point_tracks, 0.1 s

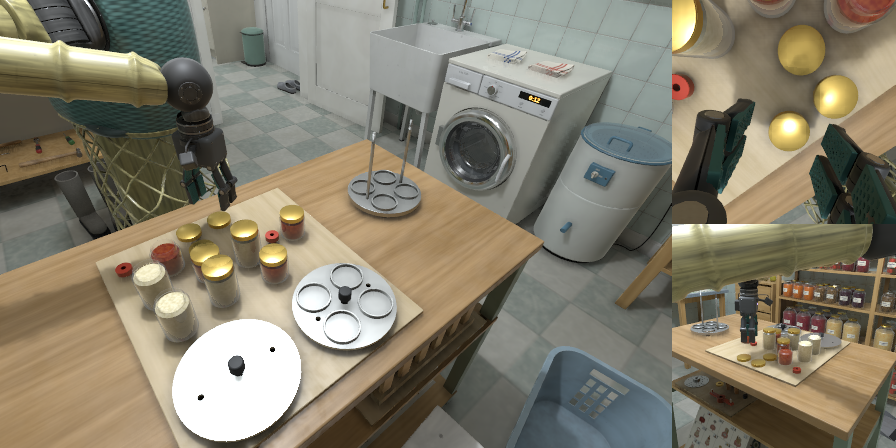R -263 -61 766, -3 76 65, -96 -20 19, 61. Base. Camera 565, 3 -76 -65
0: (199.1, 143.0, 0.689)
1: (228.5, 197.7, 0.759)
2: (194.3, 190.6, 0.774)
base: (0.000, 0.000, 0.000)

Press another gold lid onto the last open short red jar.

0: (202.6, 153.9, 0.727)
1: (230.4, 204.9, 0.797)
2: (197.7, 198.0, 0.813)
